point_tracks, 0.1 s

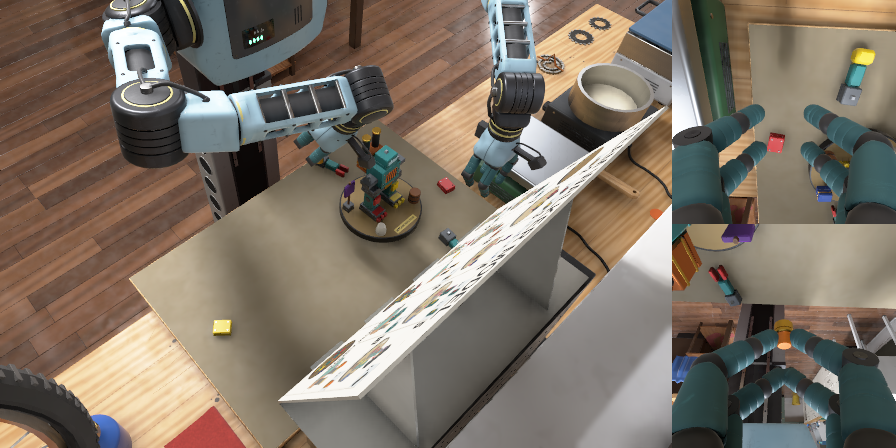R -39 -142 993, -38 22 90, -70 57 -43, 7, tips 18 -11 130, 19 12 130, -19 5 128, -19 -5 128. L 296 -88 1066, -2 58 81, -72 56 -42, 31, tips 19 24 131, 19 -24 131, -19 -23 131, -19 23 131. Base. Camera 1796, 2 -58 -81
0: (339.2, 120.7, 0.885)
1: (319.2, 142.2, 0.999)
2: (308.8, 149.6, 0.987)
3: (0.018, -0.011, 0.130)
4: (0.019, 0.012, 0.130)
5: (-0.019, 0.005, 0.128)
6: (-0.019, -0.005, 0.128)
10: (500.7, 135.5, 0.969)
11: (476.4, 185.5, 1.056)
12: (491.9, 171.9, 1.077)
13: (0.019, 0.024, 0.131)
14: (0.019, -0.024, 0.131)
15: (-0.019, -0.023, 0.131)
16: (-0.019, 0.023, 0.131)
base: (0.000, 0.000, 0.000)

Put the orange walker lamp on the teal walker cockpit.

0: (377.6, 99.8, 0.857)
1: (356.1, 123.3, 0.973)
2: (347.3, 127.9, 0.966)
3: (0.018, 0.011, 0.118)
4: (0.019, -0.023, 0.106)
5: (-0.019, -0.022, 0.109)
6: (-0.019, 0.023, 0.108)
10: (500.7, 135.5, 0.969)
11: (476.4, 185.4, 1.056)
12: (491.8, 171.9, 1.077)
14: (0.019, -0.023, 0.131)
